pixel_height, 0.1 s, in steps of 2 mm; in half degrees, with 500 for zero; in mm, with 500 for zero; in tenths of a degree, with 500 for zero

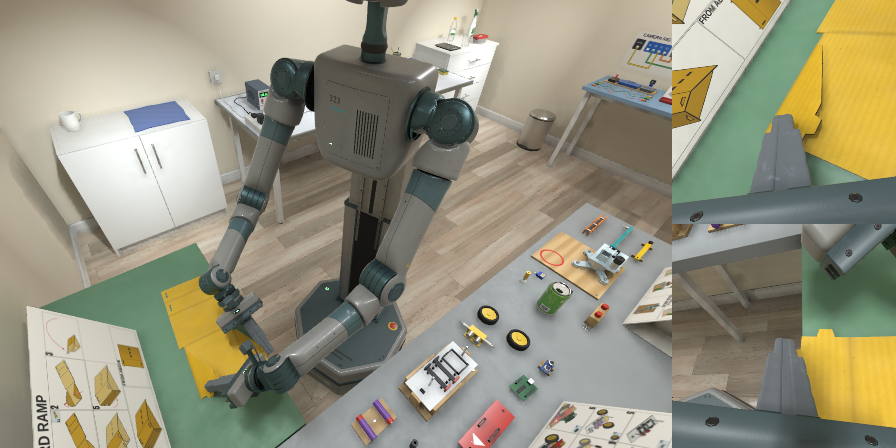R -165 954 480, 60 66 -45, -78 35 -51, 0. L -304 951 369, -79 60 11, 33 28 90, 0. Base. Camera 1774, 3 68 74, 100 -4 0

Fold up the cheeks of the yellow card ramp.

R265346419500501501500 L212386406500500497500 B500500500
